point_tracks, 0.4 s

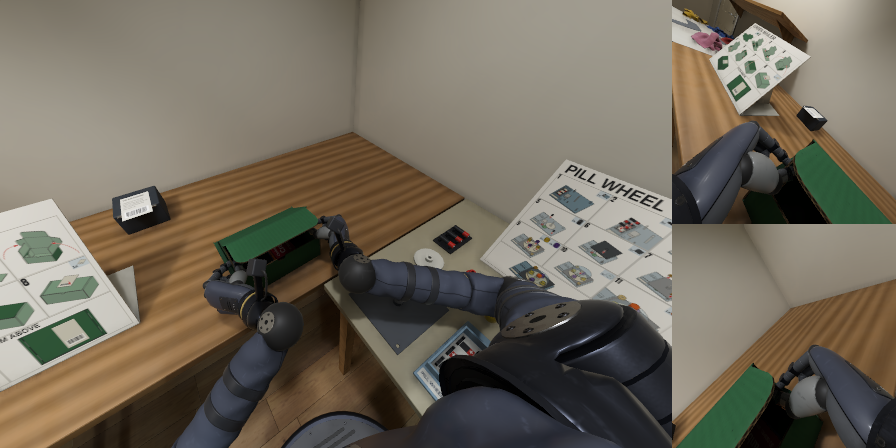R -65 5 635, -80 -8 60, 51 -61 61, 0, tips 17 37 124, 19 51 125, 6 45 63, -10 43 56, -22 42 51. L -235 94 546, -22 -38 90, 97 -17 17, 0, tips 16 -38 124, 17 -52 125, 6 -45 62, -11 -42 56, -22 -42 51. Base. Head -28 45. Camera 553, 0 -71 -71
0: (348.1, 228.9, 0.563)
1: (307.7, 227.1, 0.629)
2: (312.1, 222.4, 0.641)
3: (0.017, 0.037, 0.124)
4: (0.019, 0.051, 0.125)
5: (0.006, 0.045, 0.063)
6: (-0.010, 0.043, 0.056)
7: (-0.022, 0.042, 0.051)
10: (219.1, 300.7, 0.438)
11: (234.8, 263.9, 0.547)
12: (225.5, 265.6, 0.544)
13: (0.016, -0.038, 0.124)
14: (0.017, -0.052, 0.125)
15: (0.006, -0.045, 0.062)
16: (-0.011, -0.042, 0.056)
17: (-0.022, -0.042, 0.051)
base: (0.000, 0.000, 0.000)
head: (-0.488, 0.787)

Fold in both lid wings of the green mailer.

0: (347.1, 229.2, 0.564)
1: (306.6, 228.2, 0.629)
2: (311.2, 223.2, 0.642)
3: (0.017, 0.033, 0.124)
4: (0.018, 0.056, 0.125)
7: (-0.022, 0.042, 0.050)
10: (219.7, 300.5, 0.441)
11: (236.2, 264.3, 0.551)
12: (226.4, 266.1, 0.547)
13: (0.017, -0.034, 0.123)
14: (0.016, -0.056, 0.125)
16: (-0.011, -0.043, 0.055)
